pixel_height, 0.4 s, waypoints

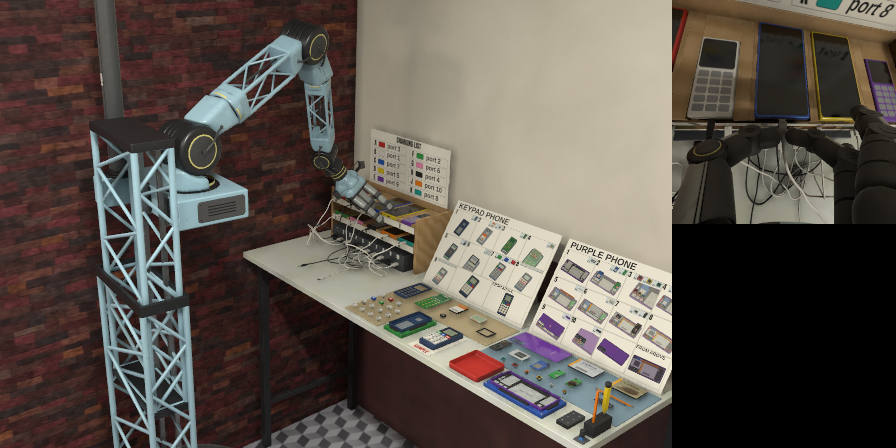R 127 885 2601, 57 78 25, 56 -15 -82, 4, tips 0 -16 158, 30 95 176, 0 12 162, -30 95 177. Camera 1063, 0 34 94, 100 -1 0

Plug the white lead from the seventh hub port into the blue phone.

R369208177500500500497t500516489i500499500m500475483r500500500
